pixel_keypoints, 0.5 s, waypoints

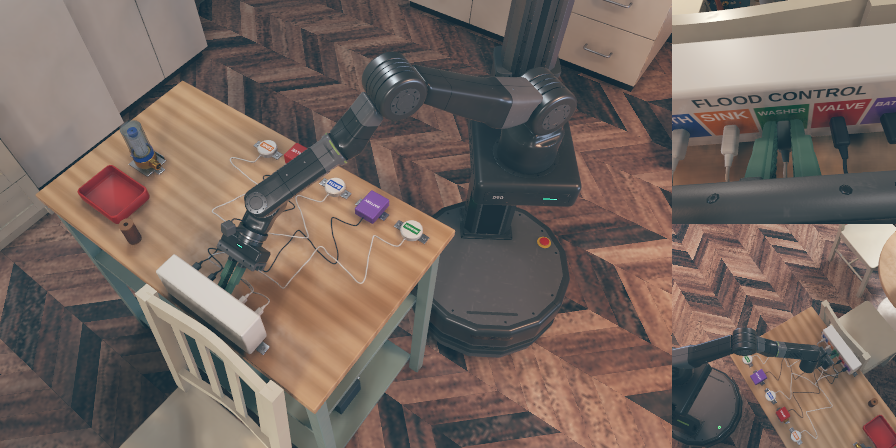R -251 143 1326, -45 88 15, -79 -47 39, 12. Base. Camera 1202, -6 -58 -81

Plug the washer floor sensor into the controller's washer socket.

R413521500399599496383581502 B500500500
